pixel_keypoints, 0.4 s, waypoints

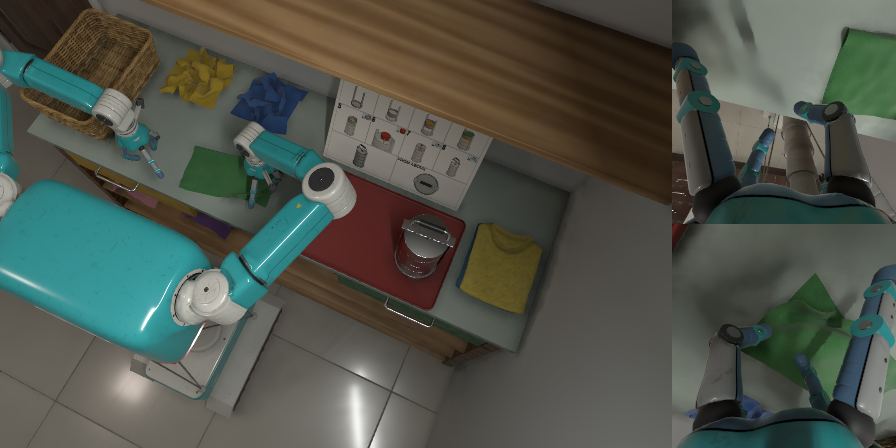R -203 -131 1426, 0 34 94, -95 -30 11, 40, tips 0 -26 123, 96 0 109, 0 27 123, -96 0 109. L -523 -197 1377, 1 35 94, 81 -56 20, 35, tips 0 24 123, 95 0 109, 0 -24 123, -95 0 109. Base. Camera 1330, 0 -34 -94

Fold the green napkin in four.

R423407517439439516419430515t500499500i500500500m500500500r500500500 L293357500319383501300400499i501500499m500500499r499500499
